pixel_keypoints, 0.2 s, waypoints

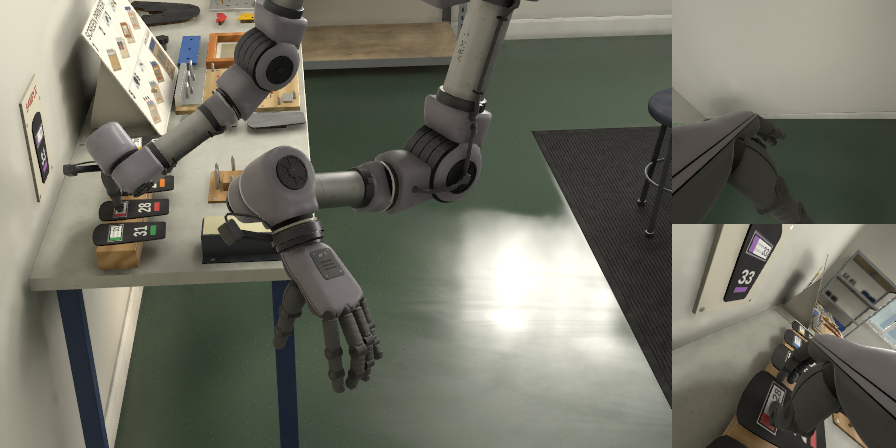R -419 -46 1990, 1 77 63, -14 -62 77, 32, tips 16 27 121, 23 71 125, 5 78 125, -11 40 66, -27 38 59. L -29 165 1244, -11 93 36, -70 -33 64, 96, tips 15 12 123, 26 -105 124, 5 -106 125, -16 -106 122, -40 -102 103. Base. Camera 1040, -1 -86 -52

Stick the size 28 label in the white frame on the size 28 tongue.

R279395501288484499288456502t499493503i500500500m500497500r500500499l500500500 L486567499445673499509732499 B500500500
